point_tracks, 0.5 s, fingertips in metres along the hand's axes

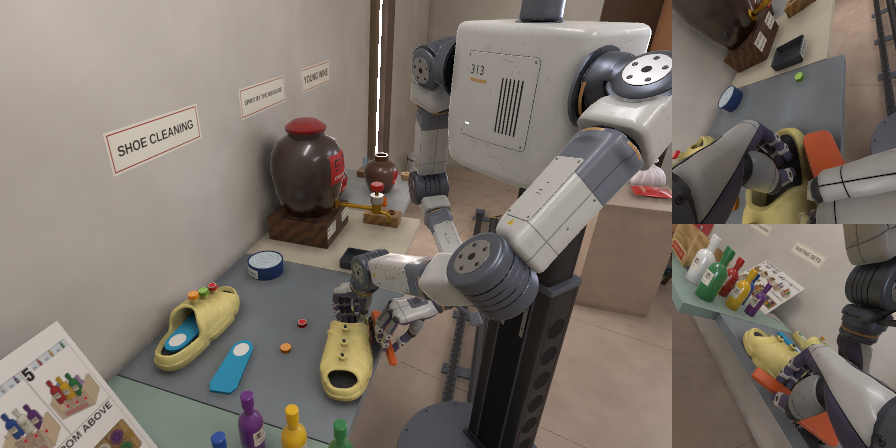R 123 277 1001, -43 84 32, -87 -29 -40, 11, tips 16 32 124, 21 59 126, 4 58 125, -13 56 121, -28 55 109. L 52 237 1072, -1 94 35, 35 33 -88, 8, tips 15 -35 125, 21 -58 125, 4 -58 125, -13 -59 122, -27 -61 109. Base. Camera 1522, -1 -89 -45
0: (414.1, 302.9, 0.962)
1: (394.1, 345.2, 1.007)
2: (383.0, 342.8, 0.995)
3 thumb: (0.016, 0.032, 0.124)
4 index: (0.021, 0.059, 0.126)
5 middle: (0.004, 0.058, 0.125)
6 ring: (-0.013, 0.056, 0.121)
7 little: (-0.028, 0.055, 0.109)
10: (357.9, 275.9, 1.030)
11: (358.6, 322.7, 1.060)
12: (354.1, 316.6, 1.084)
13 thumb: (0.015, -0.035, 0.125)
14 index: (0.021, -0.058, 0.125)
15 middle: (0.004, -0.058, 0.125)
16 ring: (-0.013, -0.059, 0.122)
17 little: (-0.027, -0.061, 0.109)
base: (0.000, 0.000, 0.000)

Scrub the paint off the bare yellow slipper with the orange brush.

0: (417.1, 315.2, 0.926)
1: (394.2, 358.0, 0.969)
2: (386.8, 356.6, 0.961)
3 thumb: (0.019, 0.080, 0.096)
4 index: (0.019, 0.024, 0.106)
5 middle: (0.005, 0.046, 0.119)
6 ring: (-0.012, 0.051, 0.119)
10: (358.1, 277.7, 1.030)
11: (359.2, 324.8, 1.058)
12: (354.4, 318.3, 1.085)
13 thumb: (0.015, -0.035, 0.124)
14 index: (0.022, -0.063, 0.127)
15 middle: (0.004, -0.059, 0.126)
